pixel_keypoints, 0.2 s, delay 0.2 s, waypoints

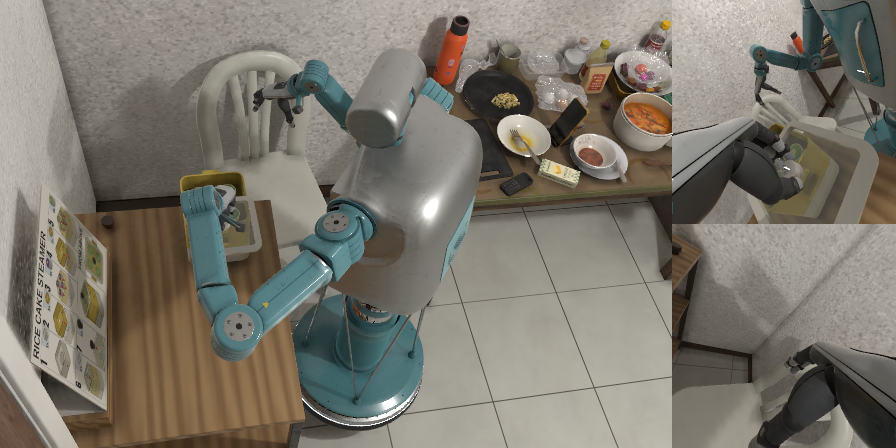R -177 -310 2026, -11 57 81, -88 -44 18, 96, tips 15 -12 123, 21 106 124, 4 106 125. L -263 -9 1667, -11 57 81, -18 79 -58, 20, tips 16 -27 124, 24 -62 125, 6 -61 125. Base. Camera 1624, 12 -57 -81

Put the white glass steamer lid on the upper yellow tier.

R439291500455350500420325500 L378401534378455535381443529t502481494i499509497m500508497 B500500500
